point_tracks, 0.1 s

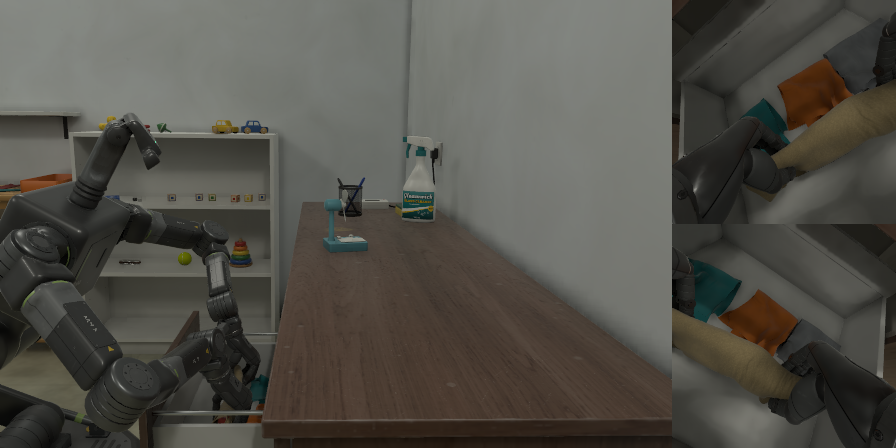R -263 476 1316, -34 89 31, 94 32 12, 23, tips 16 20 124, 21 61 126, 4 56 126, -13 52 122, -28 53 110. L -271 443 1498, -31 95 8, -94 -30 -13, 6, tips 15 -31 124, 22 -55 127, 4 -49 125, -13 -47 122, -28 -49 109. Base. Camera 1108, 1 -98 -18
0: (240.8, 379.8, 1.279)
1: (217.9, 416.7, 1.313)
2: (235.2, 421.6, 1.319)
3: (0.016, 0.020, 0.124)
4: (0.021, 0.061, 0.126)
5: (0.004, 0.056, 0.126)
6: (-0.013, 0.052, 0.122)
7: (-0.028, 0.053, 0.110)
10: (249.9, 343.3, 1.488)
11: (232.3, 382.4, 1.496)
12: (241.5, 384.8, 1.500)
13: (0.015, -0.031, 0.124)
14: (0.022, -0.055, 0.127)
15: (0.004, -0.049, 0.125)
16: (-0.013, -0.047, 0.122)
17: (-0.028, -0.049, 0.109)
base: (0.000, 0.000, 0.000)

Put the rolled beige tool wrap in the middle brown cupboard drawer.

0: (239.5, 381.9, 1.279)
1: (219.6, 419.7, 1.314)
2: (231.0, 422.9, 1.318)
3: (0.017, 0.045, 0.119)
4: (0.021, 0.048, 0.122)
5: (0.004, 0.049, 0.123)
6: (-0.012, 0.048, 0.120)
7: (-0.027, 0.052, 0.110)
10: (248.5, 345.2, 1.488)
11: (231.9, 384.5, 1.497)
12: (239.0, 386.4, 1.500)
13: (0.017, -0.053, 0.118)
14: (0.020, -0.039, 0.121)
15: (0.004, -0.044, 0.122)
16: (-0.013, -0.048, 0.121)
